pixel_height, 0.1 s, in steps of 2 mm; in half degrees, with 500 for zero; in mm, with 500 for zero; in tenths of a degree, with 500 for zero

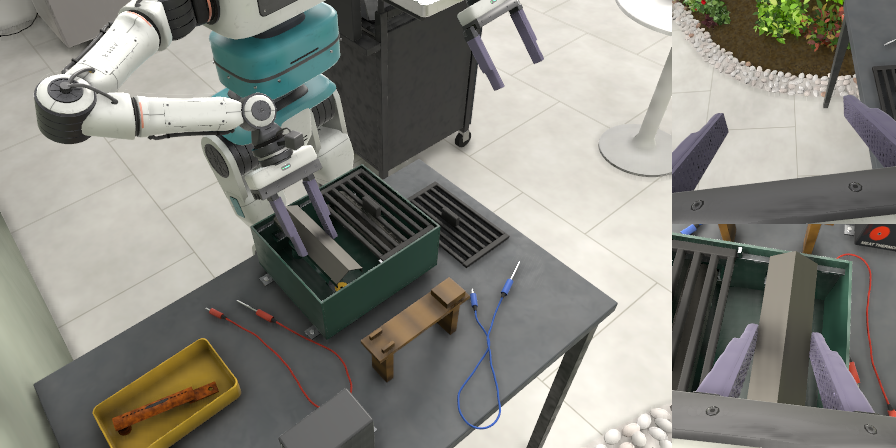R -96 820 728, 35 82 -46, -80 0 -60, 57. L 340 726 1107, 45 75 -50, -74 0 -67, 128. Base. Camera 1718, -5 73 68, 100 7 0

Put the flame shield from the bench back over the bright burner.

R315244442500500500490 L516069496 B500500500
